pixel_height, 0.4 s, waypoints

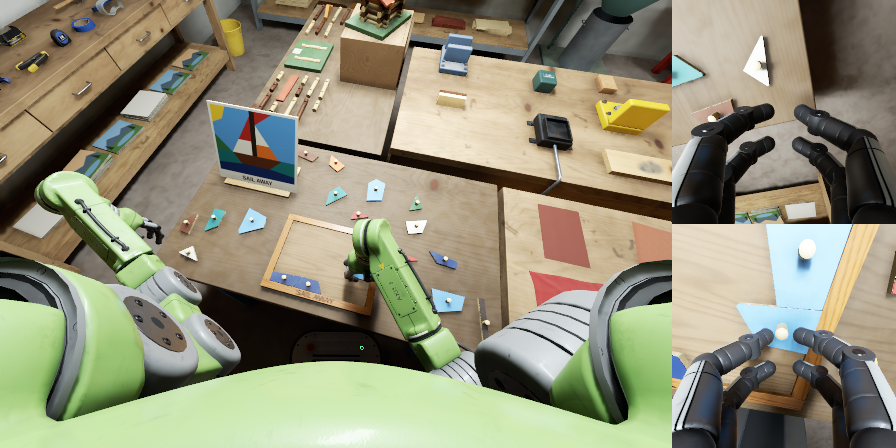R 78 742 226, 0 100 0, 100 0 0, 17, tips 18 -17 146, 18 17 147, -18 16 146, -18 -17 146. L -546 679 297, 0 100 0, -51 0 -86, 18, tips 18 17 146, 18 -17 146, -18 -16 146, -18 16 146. Base. Head 0 62. Camera 788, 0 88 47, 100 0 0

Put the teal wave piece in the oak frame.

R382249077500554500500t500500500i500500500m500501500r500500500 L199227099500454500501t500500500i500500500m500500500r500500500 B500500500 E501499
